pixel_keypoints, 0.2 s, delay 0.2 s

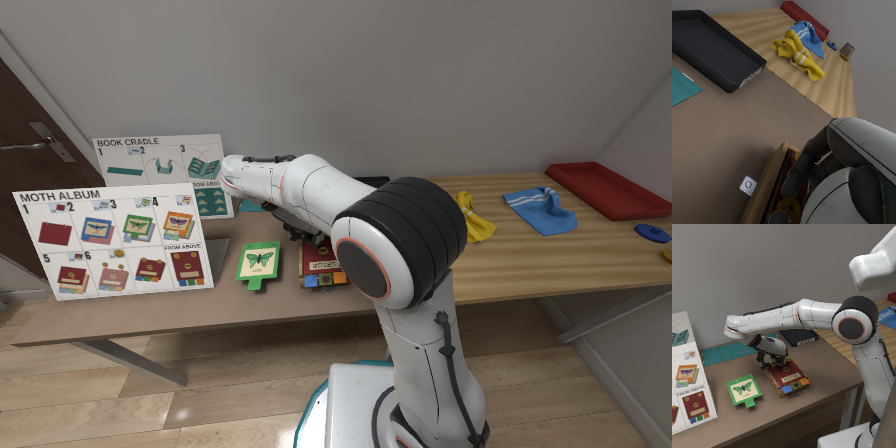R -79 51 711, 0 70 71, 100 -6 6, 6, tips 27 46 154, 26 85 154, 9 62 96, -14 57 86, -30 57 77. Base. Camera 594, 0 -71 -70

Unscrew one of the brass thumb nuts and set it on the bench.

R472481498473525493476520504t498507498i500497499m500501493r499502495l499502495 B500500500
